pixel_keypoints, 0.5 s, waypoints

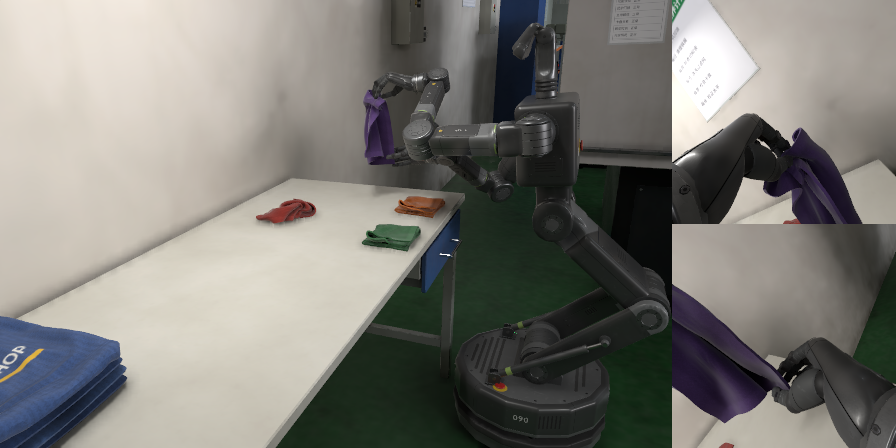R 198 -253 2063, -97 22 8, 0 -34 94, 13, tips 15 30 124, 21 58 126, 4 58 126, -13 57 122, -28 59 109. L 153 -455 1981, -68 57 46, 65 75 3, 0, tips 15 -41 124, 22 -55 127, 4 -57 125, -12 -49 121, -28 -50 109. Base. Camera 1405, -3 -94 -33

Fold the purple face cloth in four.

R584386500552397503552396497t500510500i500489499m500489500r500489500l500491500 L566274500t506462477i497527487m500510495r500500500 B500500500
